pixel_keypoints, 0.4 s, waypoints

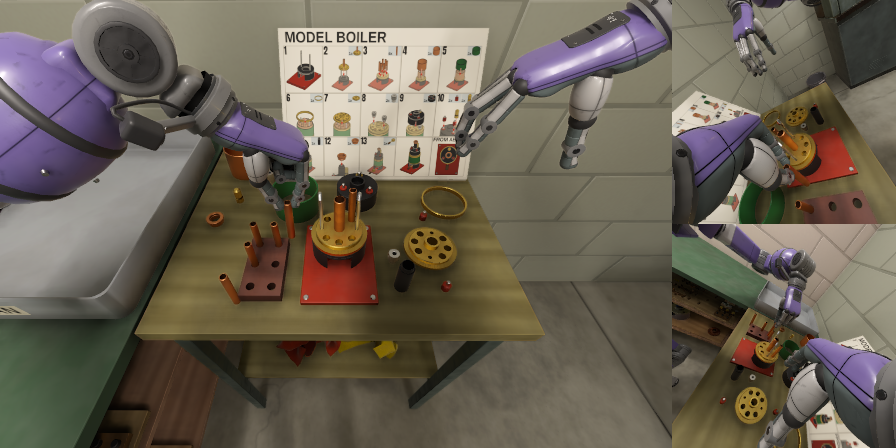R 216 -87 331, 0 67 74, -97 -19 18, 96, tips 15 -12 123, 21 106 124, 4 106 125, -13 107 122. L -71 -33 392, 0 67 74, -96 22 -19, 0, tips 15 -37 125, 16 -59 126, 6 -44 65, -10 -42 57. Base. Head 0 48. Camera 412, 0 -67 -74

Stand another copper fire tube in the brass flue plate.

R742216498 L478287523477420516488413522t501490497i501510497m500499498r500499499 B500500500
